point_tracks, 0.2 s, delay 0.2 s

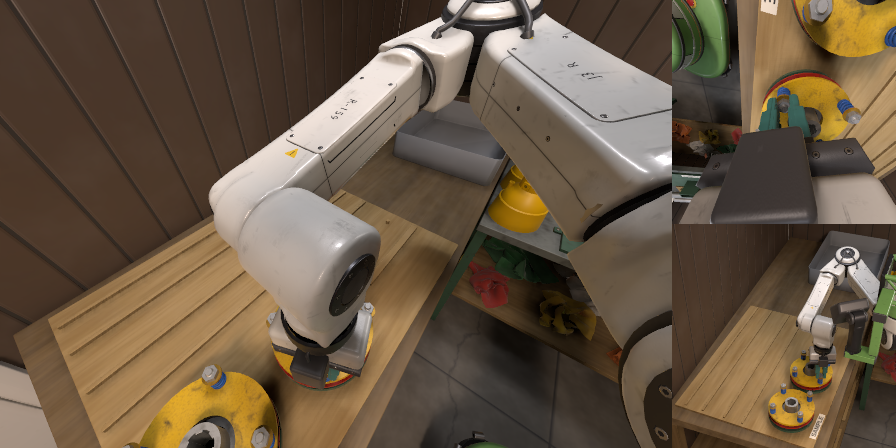R -15 184 328, 0 72 69, -96 -19 20, 16. Base. Camera 1305, 0 -72 -70
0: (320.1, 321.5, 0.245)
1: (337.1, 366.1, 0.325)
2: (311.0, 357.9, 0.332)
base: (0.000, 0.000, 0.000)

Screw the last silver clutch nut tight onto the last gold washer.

0: (319.8, 321.0, 0.245)
1: (340.9, 371.9, 0.320)
2: (307.4, 351.8, 0.337)
